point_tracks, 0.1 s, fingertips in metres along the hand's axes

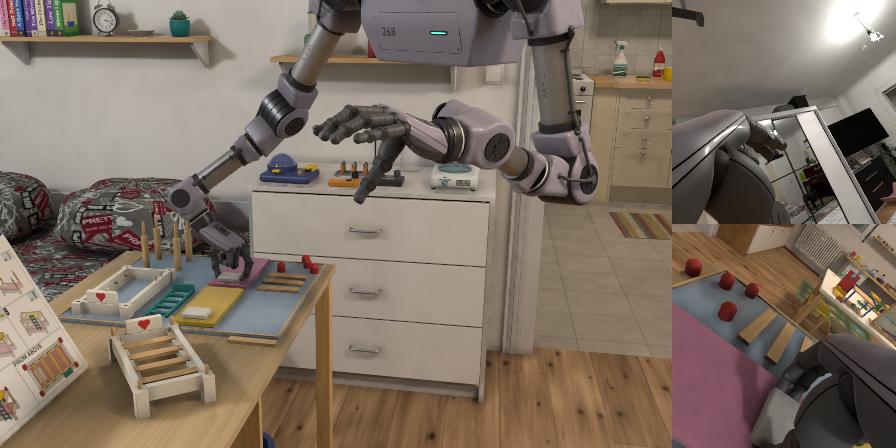R -262 124 1845, 0 96 28, 98 5 -19, 50, tips 14 14 124, 23 79 125, 5 79 125, -11 40 62, -27 38 56. L 11 -79 978, -77 62 -17, 41 68 61, 96, tips 15 12 123, 26 -105 124, 5 -106 125, -16 -106 122, -40 -102 103. Base. Camera 679, 0 -96 -28
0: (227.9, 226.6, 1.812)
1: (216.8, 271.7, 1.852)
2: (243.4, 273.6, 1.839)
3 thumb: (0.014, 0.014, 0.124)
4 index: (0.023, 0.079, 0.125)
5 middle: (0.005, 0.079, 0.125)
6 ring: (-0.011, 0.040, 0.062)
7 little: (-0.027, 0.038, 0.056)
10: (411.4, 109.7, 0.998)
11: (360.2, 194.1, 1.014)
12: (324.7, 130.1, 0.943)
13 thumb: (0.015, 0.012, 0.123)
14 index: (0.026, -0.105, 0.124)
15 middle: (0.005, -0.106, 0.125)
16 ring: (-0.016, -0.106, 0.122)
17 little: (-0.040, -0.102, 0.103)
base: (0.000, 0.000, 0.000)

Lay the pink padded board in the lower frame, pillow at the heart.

0: (227.9, 226.6, 1.811)
1: (219.6, 271.9, 1.851)
2: (240.6, 273.4, 1.840)
3 thumb: (0.019, 0.054, 0.112)
4 index: (0.021, 0.058, 0.121)
5 middle: (0.005, 0.058, 0.119)
6 ring: (-0.011, 0.040, 0.059)
7 little: (-0.027, 0.038, 0.055)
10: (411.5, 109.7, 0.998)
11: (360.3, 194.1, 1.014)
12: (324.8, 130.2, 0.943)
